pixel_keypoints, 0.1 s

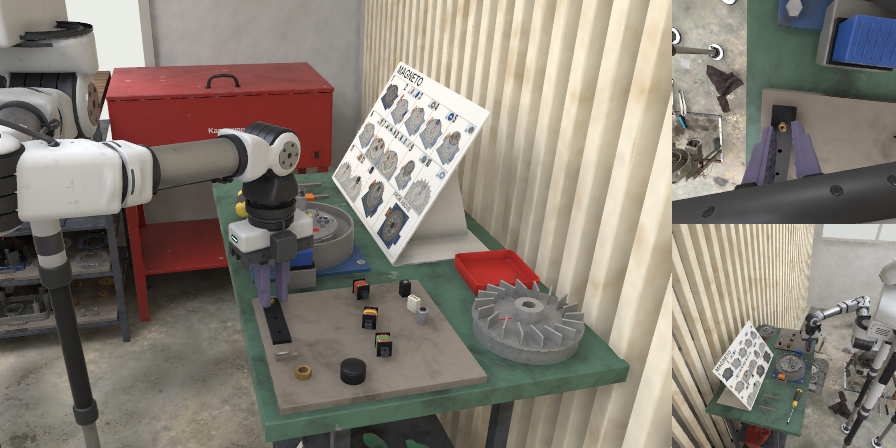R -92 104 928, -2 90 43, 83 -22 51, 18. Base. Camera 519, 2 -90 -43

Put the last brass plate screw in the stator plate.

R435501503425615503448605503 B500500500
